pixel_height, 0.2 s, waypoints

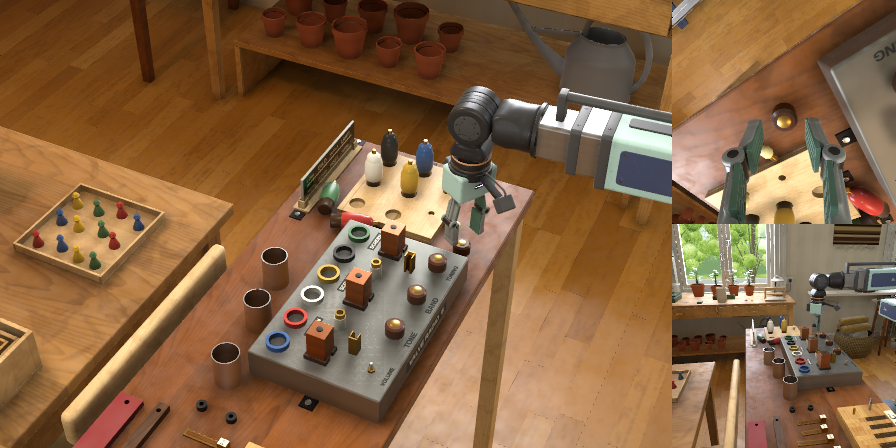R 200 1155 1325, 0 100 0, -84 0 -54, 41. Base. Camera 1204, -1 65 76, 100 1 0

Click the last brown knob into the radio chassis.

R462233040500500500500
